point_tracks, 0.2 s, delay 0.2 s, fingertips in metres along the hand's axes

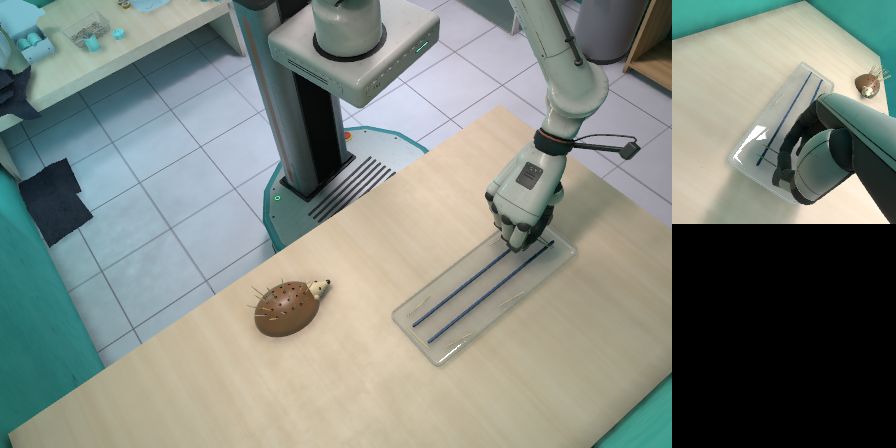R 375 26 1058, 27 55 79, -72 66 -21, 0, tips 25 58 154, 27 75 156, 9 62 101, -14 58 90, -30 56 81. Base. Camera 954, -11 -54 -83
0: (531.4, 200.5, 0.963)
1: (534.0, 233.3, 1.060)
2: (527.2, 240.2, 1.056)
3 thumb: (0.025, 0.058, 0.154)
4 index: (0.027, 0.075, 0.156)
5 middle: (0.009, 0.062, 0.101)
6 ring: (-0.014, 0.058, 0.090)
7 little: (-0.030, 0.056, 0.081)
base: (0.000, 0.000, 0.000)

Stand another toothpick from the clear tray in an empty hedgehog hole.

0: (537.4, 199.2, 0.947)
1: (539.5, 232.4, 1.044)
2: (532.5, 239.6, 1.040)
3 thumb: (0.026, 0.063, 0.152)
4 index: (0.028, 0.070, 0.154)
5 middle: (0.009, 0.062, 0.099)
6 ring: (-0.014, 0.058, 0.088)
7 little: (-0.030, 0.056, 0.080)
